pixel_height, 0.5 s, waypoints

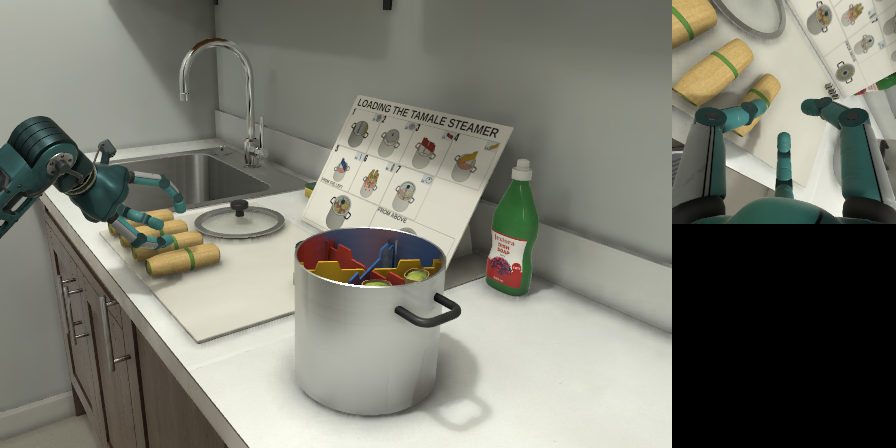R -273 341 907, 67 59 45, 70 -29 -66, 48, tips 0 -32 152, 28 16 152, -28 16 152. Camera 449, 1 35 94, 100 -2 0

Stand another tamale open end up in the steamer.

R151237078489487490501t500501500i500500500m500499499
